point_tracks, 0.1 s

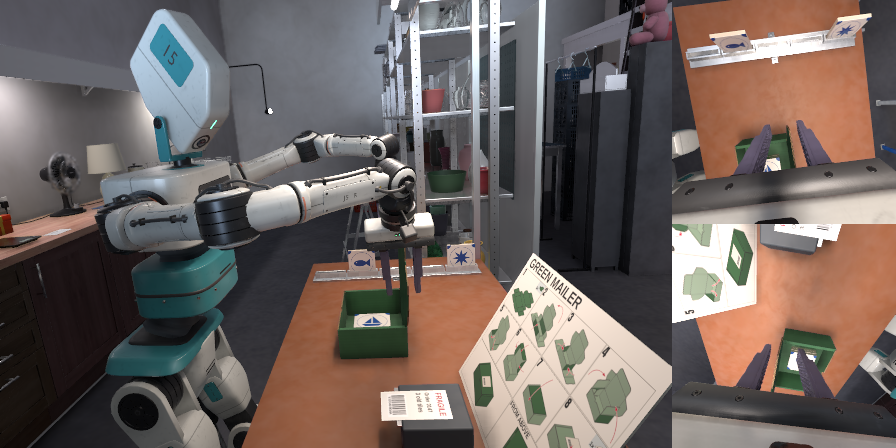R 142 132 912, 15 83 54, -99 11 10, 48. L 169 30 1252, 15 91 39, 99 -12 -11, 47. Base. Camera 552, -8 -97 -23
0: (398.6, 239.8, 0.846)
1: (418.5, 284.0, 0.908)
2: (386.2, 286.9, 0.915)
10: (389.2, 194.7, 1.205)
11: (405.0, 232.0, 1.248)
12: (381.9, 234.7, 1.255)
base: (0.000, 0.000, 0.000)

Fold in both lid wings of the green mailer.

0: (398.7, 251.0, 0.861)
1: (418.6, 293.8, 0.923)
2: (386.9, 296.8, 0.930)
10: (389.7, 201.0, 1.194)
11: (405.8, 238.4, 1.236)
12: (382.4, 241.1, 1.244)
